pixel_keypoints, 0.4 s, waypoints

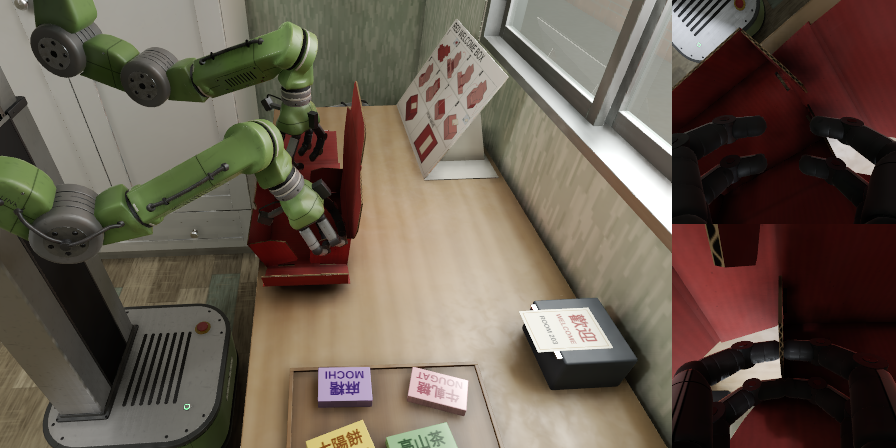R 2 33 857, 53 62 57, -6 -65 76, 0, tips 18 -8 130, 18 6 130, -18 6 129, -18 -5 129. L -79 -134 995, 0 76 65, 57 -53 63, 34, tips 18 28 131, 18 -22 129, -18 -22 129, -18 21 129. Base. Camera 646, 0 -76 -65

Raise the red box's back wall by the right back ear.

R464466503499532503499522503t500508496i500485490m500486491r500514492 L461329510469393514459413504t500498499i500496502m500496502r500505502 B500500500
